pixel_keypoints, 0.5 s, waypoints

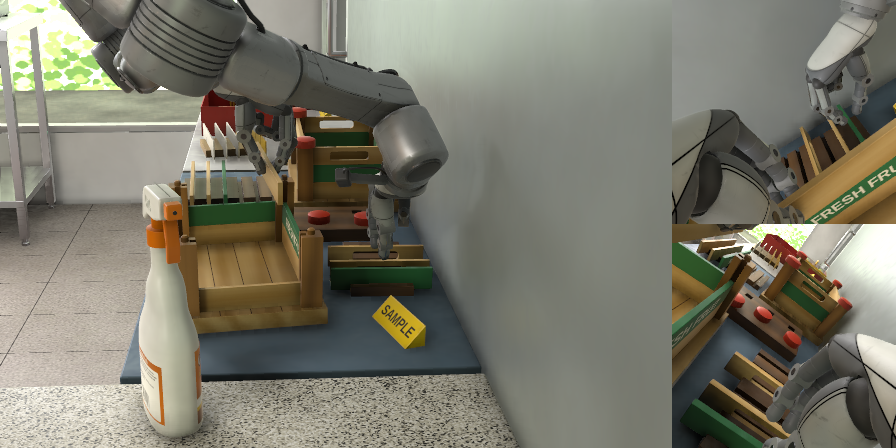R 69 30 1315, -1 87 48, -6 -48 87, 12, tips 16 36 134, 26 65 135, 7 65 135, -11 43 71. L -103 -90 1364, 5 94 34, -98 11 -16, 2, tips 17 -41 134, 26 -59 135, 7 -59 135, -11 -46 60. Base. Camera 1336, 1 -94 -33

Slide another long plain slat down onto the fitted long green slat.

R549418501547538499544519502t500500500i500500500r500500500 L428311454429434456440432456t500482493i498509497m499509495r500500500 B500500500
